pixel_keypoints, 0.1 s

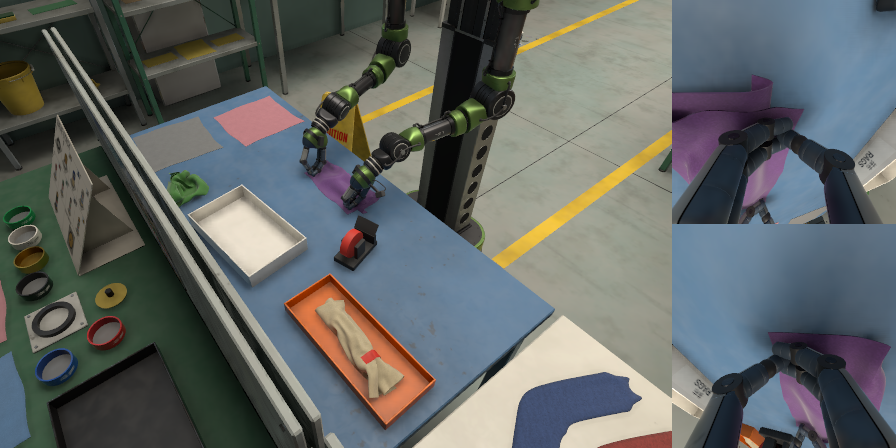R -84 -182 1472, -12 92 38, 83 -12 54, 0, tips 0 -2 142, 12 -4 143, -12 1 145. L 39 -63 1349, -40 66 64, -68 25 -68, 0, tips 0 1 142, 12 1 143, -12 -1 145. Base. Camera 944, -3 -69 -72

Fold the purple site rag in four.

R481369505476420505481419505t500516491i500493496m500487493 L530427506512469506516467506t500485492i500509496m500512494 B500500500
